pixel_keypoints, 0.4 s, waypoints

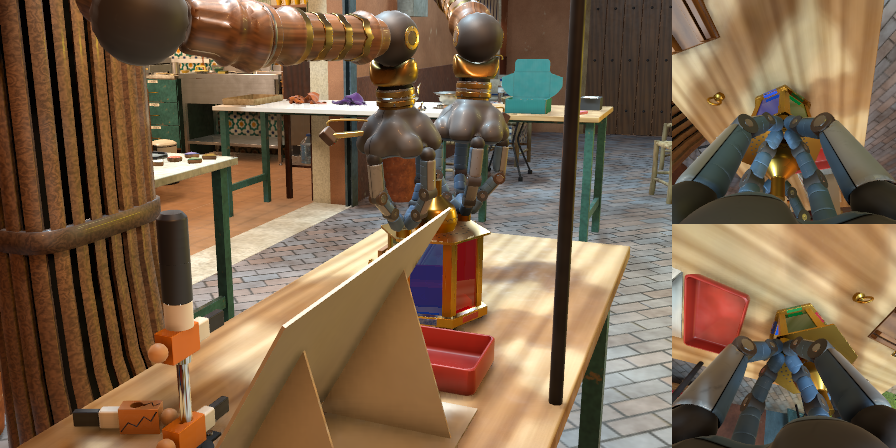R 109 -10 1220, 9 95 30, 71 -27 65, 10, tips 0 -15 179, 11 -1 178, 0 15 179, -13 1 179. L 224 -36 1322, -5 98 18, 100 4 7, 9, tips 0 14 179, 13 -1 178, 0 -14 179, -16 -1 180. Base. Camera 474, -2 -97 -24

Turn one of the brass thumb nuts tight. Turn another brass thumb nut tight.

R560388502558498510573495494t500500500i514503505m500499500r498498501 L632370500634474491618470509t500502500i500503500m500500501r500500500 B500500500
